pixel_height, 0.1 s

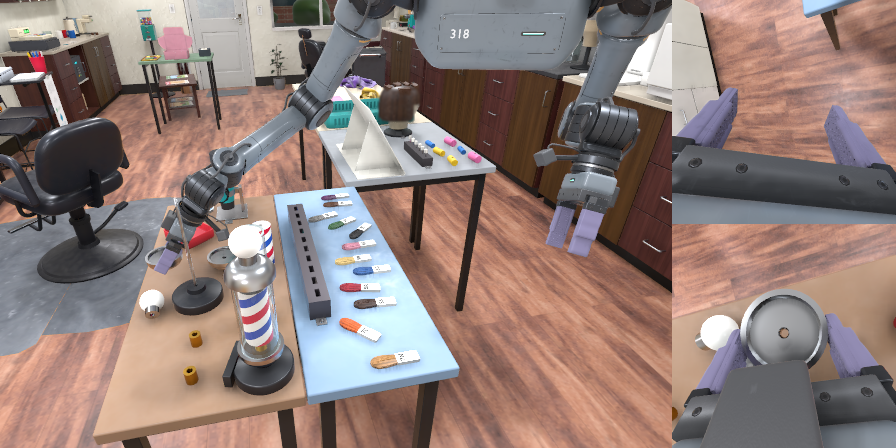R -421 559 831, -57 82 -6, -11 0 99, 86. L 395 398 610, -28 88 -37, 14 42 89, 94. Camera 641, -1 50 87, 100 2 0

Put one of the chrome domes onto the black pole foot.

R160235137500473500494 L565243242500500500500
